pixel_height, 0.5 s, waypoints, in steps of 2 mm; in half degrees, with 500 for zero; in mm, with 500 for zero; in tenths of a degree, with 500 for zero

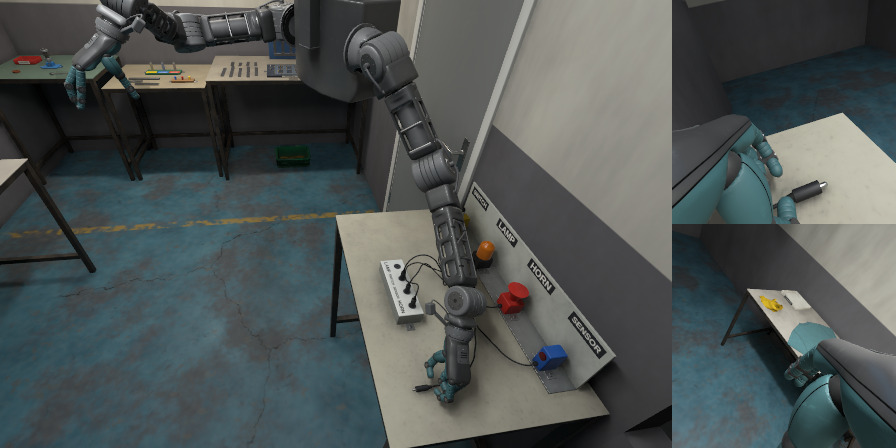R -533 328 807, 0 100 0, -79 0 -61, 96, tips 15 -12 123, 21 106 124, 4 106 125, -13 107 122. L 269 824 362, -36 93 -8, -18 1 98, 13, tips 17 -27 106, 17 -67 108, 6 -43 74, -10 -40 66. Base. Camera 1693, 3 66 75, 100 -4 0

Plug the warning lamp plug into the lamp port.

R107098683 L423388424500500500499t500500500i500500500m500500500r500500500 B500500500
